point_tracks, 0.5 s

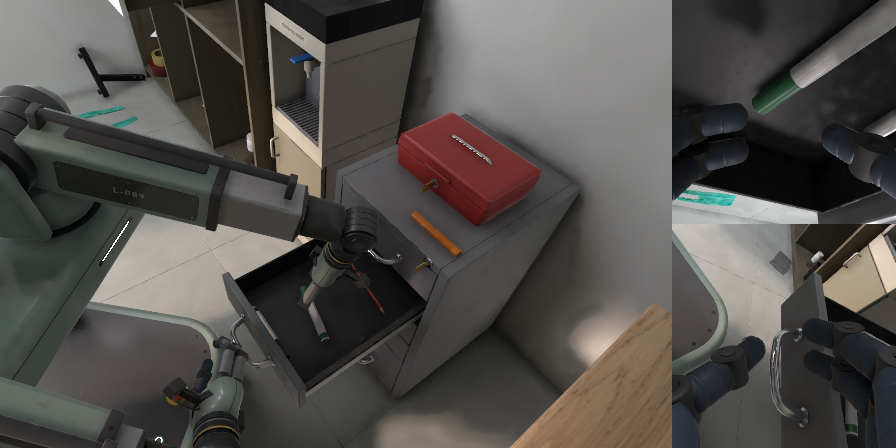R -200 223 702, -26 -35 90, 66 -74 -10, 24, tips 0 -21 146, 12 20 147, -12 20 147. L -54 135 889, -38 52 77, -39 66 -64, 42, tips 0 31 132, 12 -28 131, -12 -29 131. Camera 810, 5 -67 -74
0: (215.2, 411.3, 0.594)
1: (206.4, 366.3, 0.704)
2: (223.2, 347.5, 0.700)
3: (0.000, -0.021, 0.146)
4: (0.012, 0.020, 0.147)
5: (-0.012, 0.020, 0.147)
10: (330.7, 261.6, 0.797)
11: (302.9, 298.6, 0.869)
12: (315.6, 276.1, 0.909)
13: (0.000, 0.031, 0.132)
14: (0.012, -0.028, 0.131)
15: (-0.012, -0.029, 0.131)

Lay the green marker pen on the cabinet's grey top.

0: (215.2, 411.3, 0.594)
1: (206.5, 366.3, 0.704)
2: (223.2, 347.6, 0.700)
10: (320.1, 262.1, 0.794)
11: (303.0, 300.6, 0.872)
12: (320.3, 286.0, 0.901)
13: (0.000, 0.028, 0.129)
14: (0.012, -0.021, 0.130)
15: (-0.012, -0.021, 0.130)
